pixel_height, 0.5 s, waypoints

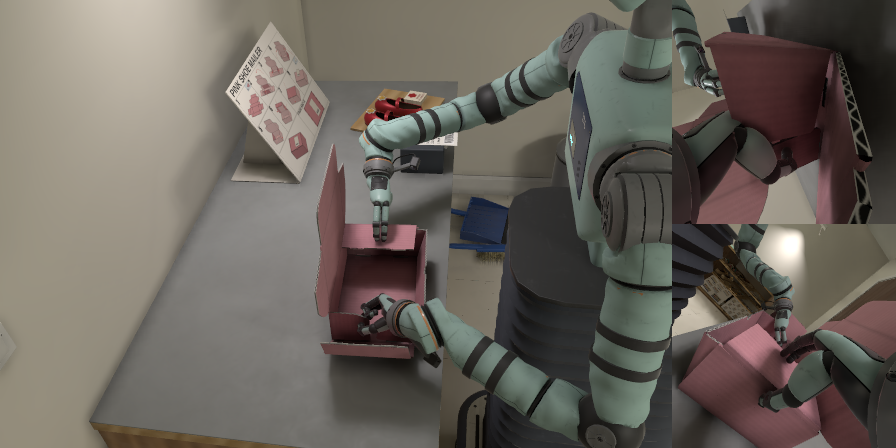R 27 842 966, -5 92 -38, -12 -39 -91, 58, tips 12 4 104, 18 75 105, 4 74 105. L -33 889 758, -81 58 8, -10 0 -100, 0, tips 13 -30 91, 18 -42 91, 5 -38 52. Base. Camera 937, -5 64 76, 100 8 0

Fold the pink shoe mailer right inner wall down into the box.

R382230095500500500499t500502500i500500500m500501501 L358327036501500505501t502493496i500506497m500500500 B500500500
